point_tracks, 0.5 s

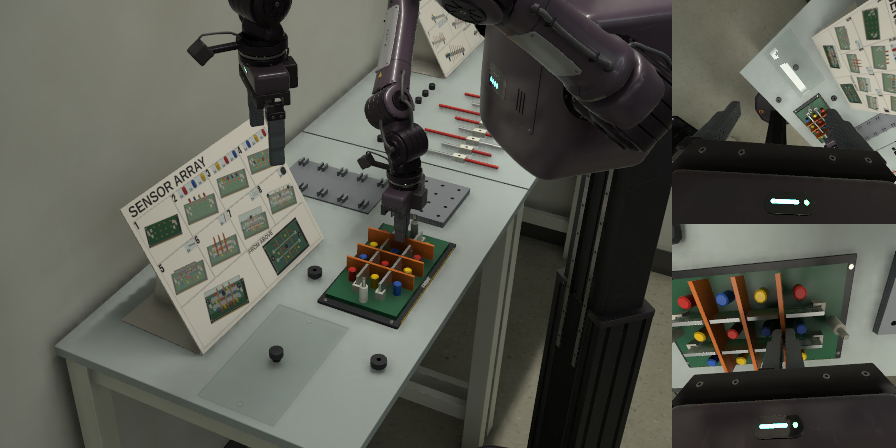R 131 21 1833, 0 83 56, 46 -50 74, 4. L -99 -125 1303, 0 83 56, -30 -54 79, 110. Base. Camera 1967, 0 -83 -56
0: (402.9, 182.5, 1.766)
1: (397.8, 236.4, 1.825)
2: (402.7, 230.4, 1.842)
10: (261.8, 57.6, 1.235)
11: (255.0, 115.4, 1.354)
12: (276.8, 157.4, 1.252)
base: (0.000, 0.000, 0.000)

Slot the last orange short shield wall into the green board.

0: (402.4, 186.7, 1.772)
1: (397.8, 239.8, 1.832)
2: (401.8, 234.8, 1.846)
10: (261.8, 57.6, 1.235)
11: (255.1, 115.4, 1.354)
12: (276.9, 157.4, 1.252)
